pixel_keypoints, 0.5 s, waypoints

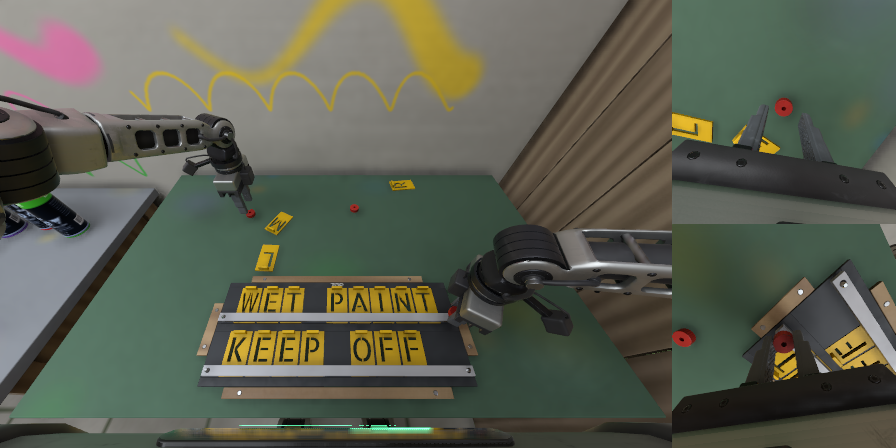R 236 173 437, 0 64 77, -50 66 -56, 24. L -253 -58 626, 0 65 76, -1 -76 65, 40. Base. Head 0 50. Camera 492, 0 -65 -76

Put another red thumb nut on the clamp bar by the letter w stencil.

R651591500620624485618637515 L400431547416470540411491542 B500500500
